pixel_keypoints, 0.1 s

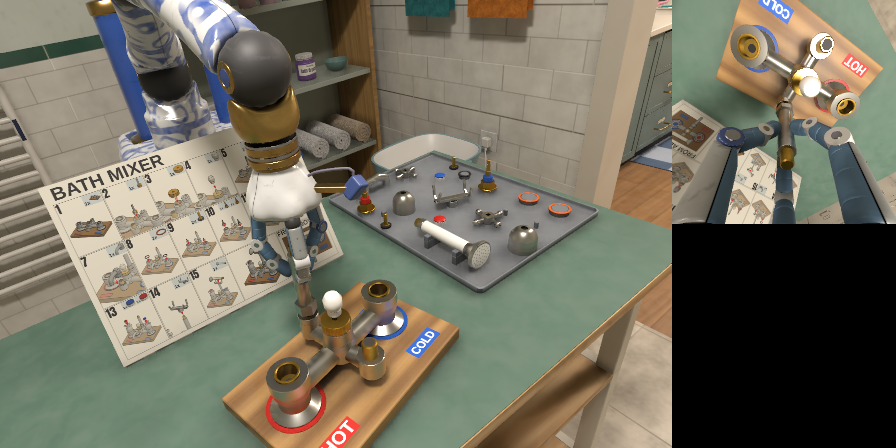R -49 56 567, 13 85 51, -67 45 -59, 13, tips 0 -12 146, 13 8 146, -13 8 146. Base. Camera 498, -13 -84 -52

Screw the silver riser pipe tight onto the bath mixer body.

R446441499470559487455566512t500514492i479491488m520489487 B500500500
